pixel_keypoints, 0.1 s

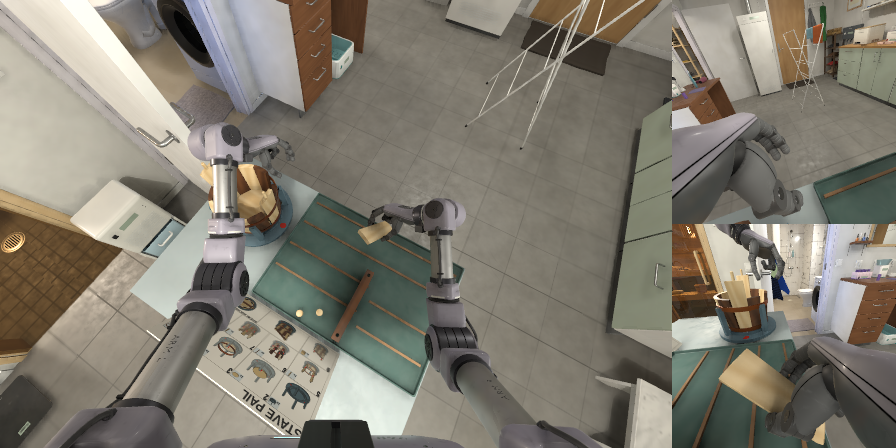R 136 21 781, -46 63 62, -58 -75 32, 44, tips 15 16 124, 23 75 125, 5 75 125, -12 41 57, -27 39 52. L -158 -178 732, 39 47 79, -46 84 -28, 50, tips 14 -15 124, 23 -79 125, 5 -80 125, -11 -40 66, -27 -38 59. Base. Head 0 69. Camera 856, 0 -36 -93

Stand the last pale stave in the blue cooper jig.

R552451522529498487520482489t501512498i500494499m500495499r500501498l500500499 L437375459456432469468409454t500500500i500501500r500500499l500500500 B500500500
